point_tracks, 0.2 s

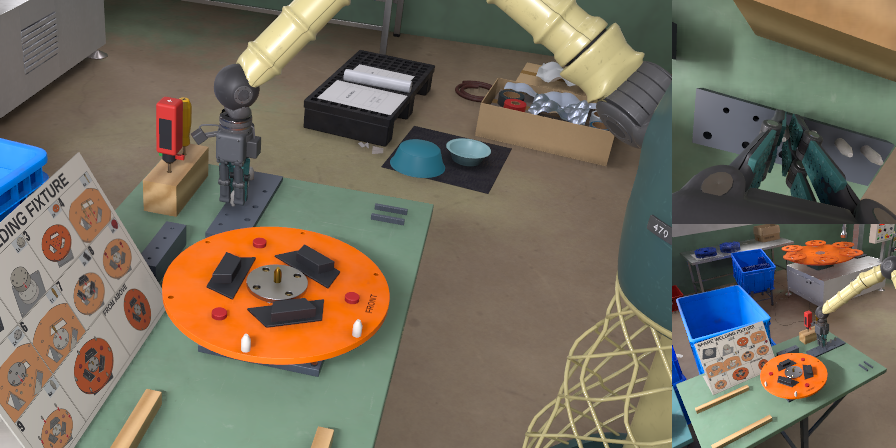R -208 -62 1775, -8 86 51, 22 -48 85, 8. Base. Camera 911, 9 -86 -51
0: (234.4, 138.9, 1.714)
1: (230.7, 195.4, 1.763)
2: (235.0, 189.3, 1.787)
base: (0.000, 0.000, 0.000)

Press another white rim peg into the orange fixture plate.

0: (234.9, 127.8, 1.701)
1: (231.7, 184.3, 1.754)
2: (234.8, 179.9, 1.771)
